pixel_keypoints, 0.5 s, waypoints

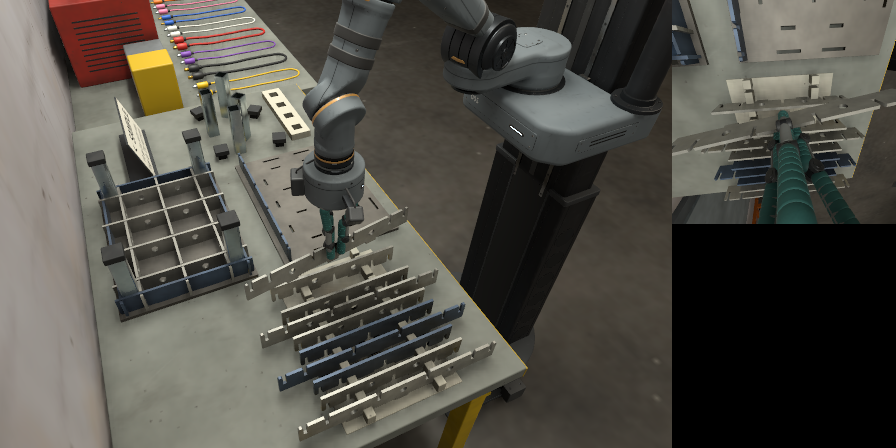R -4 45 925, 0 72 69, 44 -62 65, 11. Base. Camera 783, 0 -72 -70

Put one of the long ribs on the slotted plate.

R469408576471486573471475566
